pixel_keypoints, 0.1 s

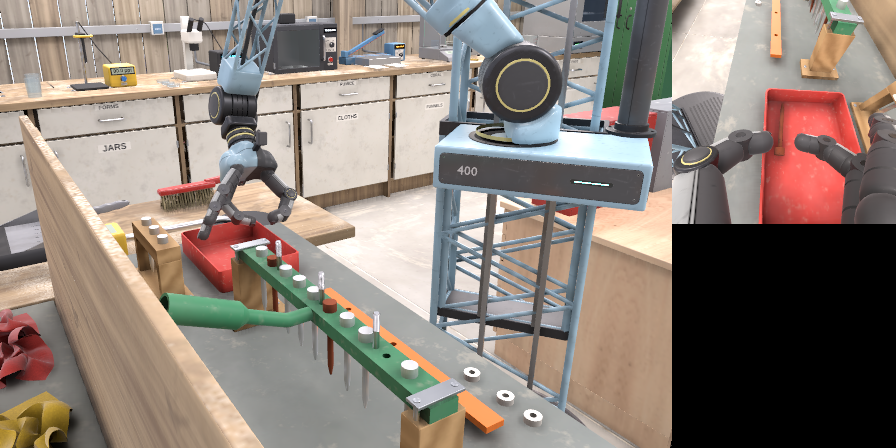R -143 -3 1174, 28 89 -36, -88 9 -46, 25, tips 0 -25 157, 30 113 167, 0 23 160, -30 111 168. Camera 495, -1 -93 -36

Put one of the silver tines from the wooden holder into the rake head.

R413401489438481494414484492t500500500i500510492m500500499r500511491
